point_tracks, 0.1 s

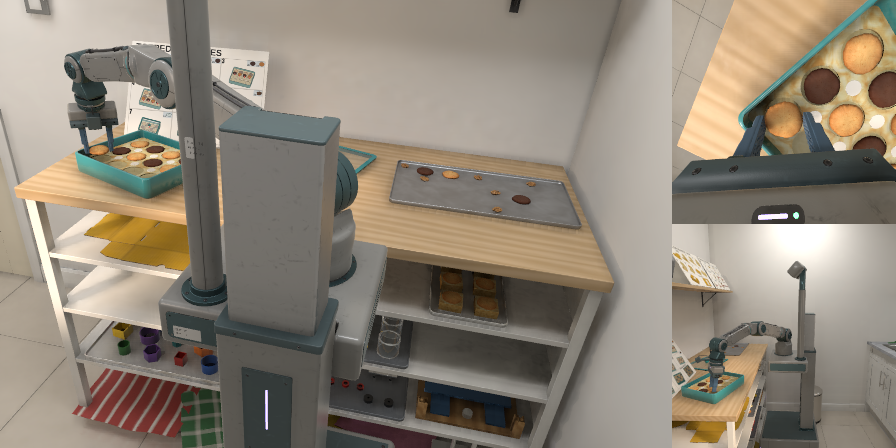R -625 -203 1391, -13 76 63, 92 -15 37, 47. Base. Camera 630, 6 -86 -50
0: (90.7, 104.7, 1.315)
1: (83.9, 147.1, 1.379)
2: (111.6, 144.7, 1.404)
base: (0.000, 0.000, 0.000)

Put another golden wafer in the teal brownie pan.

0: (91.3, 109.2, 1.321)
1: (85.6, 151.0, 1.385)
2: (111.2, 148.7, 1.409)
